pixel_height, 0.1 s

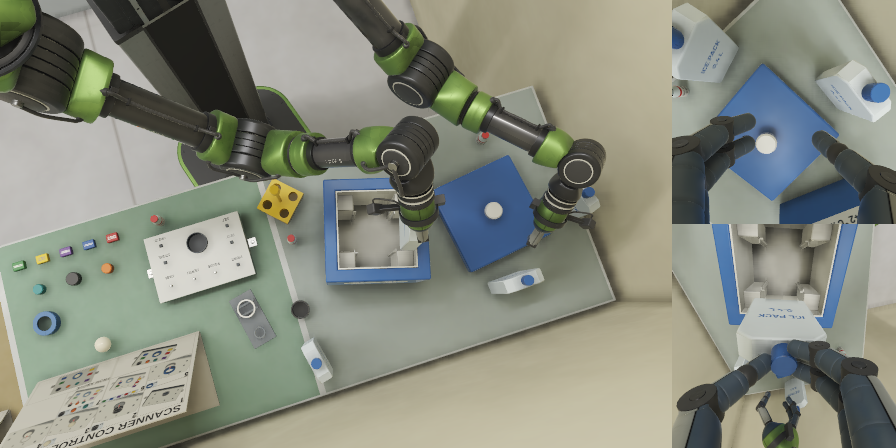R 163 965 163, 17 98 3, -17 0 99, 13, tips 0 -18 144, 12 12 146, -12 13 147. L 462 1136 169, 16 98 -8, -46 0 -89, 51, tips 0 35 145, 12 -34 146, -12 -34 146. Base. Camera 1350, 1 99 15, 100 -1 0

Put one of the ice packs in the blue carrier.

R415214374504498500487t500521491i500484493m500480491 L537223213500500500501t500500500i500499501m500499501
